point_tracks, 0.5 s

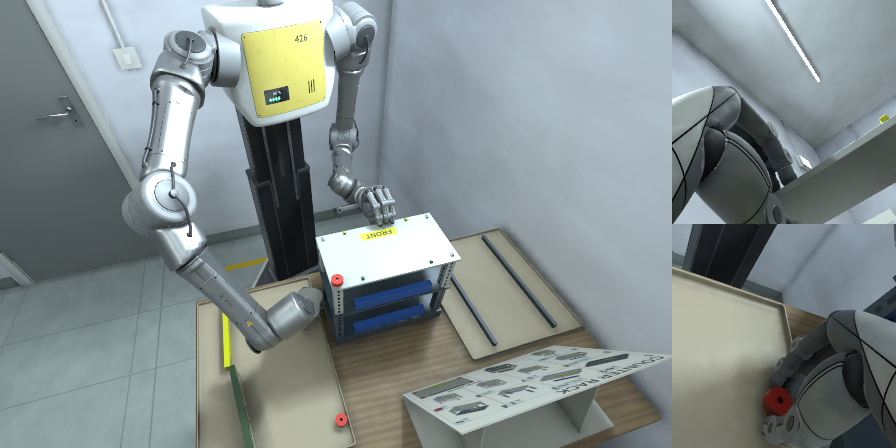R -77 256 949, 3 71 71, 24 -69 68, 26, tips 15 28 135, 26 70 136, 7 71 136, -11 43 71. L 115 -1 845, 28 74 -61, 0 64 77, 25, tips 11 -2 133, 22 -42 120, 5 -43 116, -11 -40 117. Base. Camera 871, -2 -71 -71
0: (302.7, 292.0, 0.864)
1: (304.3, 324.4, 0.933)
2: (309.3, 309.5, 0.964)
3: (0.015, 0.028, 0.135)
4: (0.026, 0.070, 0.136)
5: (0.007, 0.071, 0.136)
6: (-0.011, 0.043, 0.071)
10: (366.0, 189.1, 0.918)
11: (381.5, 228.4, 0.862)
12: (383.5, 216.6, 0.828)
13: (0.011, -0.002, 0.133)
14: (0.022, -0.042, 0.120)
15: (0.005, -0.043, 0.116)
16: (-0.011, -0.040, 0.117)
base: (0.000, 0.000, 0.000)

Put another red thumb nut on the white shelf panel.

0: (302.8, 292.4, 0.864)
1: (305.6, 321.4, 0.940)
2: (308.4, 313.1, 0.957)
3: (0.016, 0.040, 0.132)
4: (0.025, 0.062, 0.135)
5: (0.007, 0.063, 0.134)
6: (-0.011, 0.043, 0.070)
10: (366.3, 190.3, 0.919)
11: (381.7, 229.7, 0.862)
12: (383.7, 218.1, 0.828)
13: (0.010, -0.001, 0.134)
14: (0.021, -0.042, 0.120)
16: (-0.011, -0.042, 0.112)
